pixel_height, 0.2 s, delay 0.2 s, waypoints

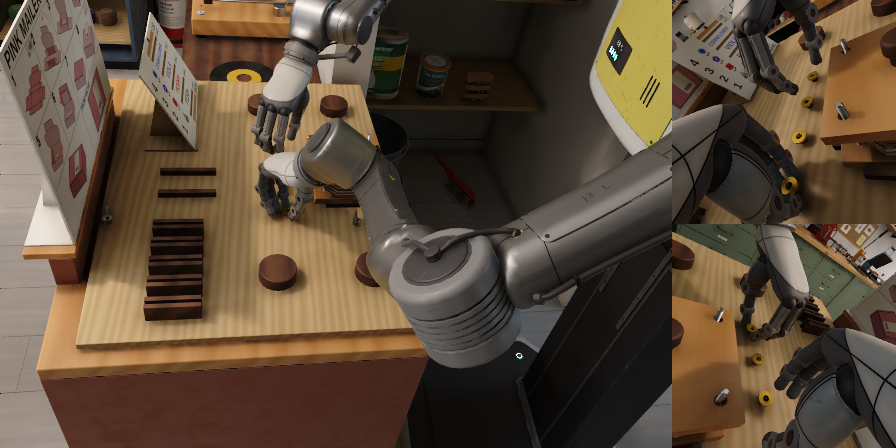R -21 672 916, -2 100 -5, -45 -5 -89, 44, tips 14 21 134, 25 81 136, 7 80 135, -11 81 131. L -7 704 769, -3 100 2, 68 4 -73, 14, tips 16 -34 134, 25 -64 135, 6 -63 135, -11 -59 131. Base. Camera 735, 8 69 72, 99 -11 0

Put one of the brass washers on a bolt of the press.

R284141063t500500500m500499500 L286201042501499500486t501494498i499504499m500502499r500500500
